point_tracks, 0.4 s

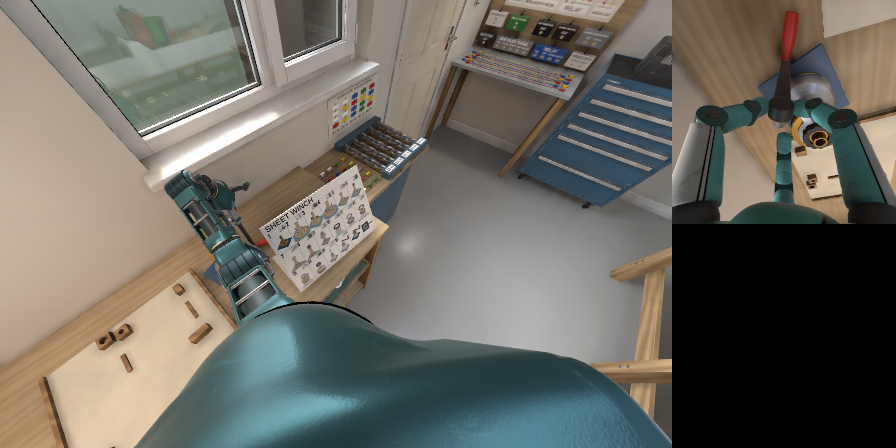R -358 -15 767, 0 57 82, -3 82 -57, 35, tips 0 -25 153, 16 9 154, -29 17 153. Base. Camera 832, 0 -56 -83
0: (214.9, 195.3, 0.668)
1: (232.6, 212.3, 0.783)
2: (227.9, 225.4, 0.751)
3: (0.000, -0.025, 0.153)
4: (0.016, 0.009, 0.154)
5: (-0.029, 0.017, 0.153)
base: (0.000, 0.000, 0.000)

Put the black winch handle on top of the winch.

0: (213.5, 193.3, 0.660)
1: (231.0, 212.4, 0.771)
2: (227.4, 222.1, 0.748)
3: (0.000, -0.011, 0.147)
4: (0.002, 0.001, 0.147)
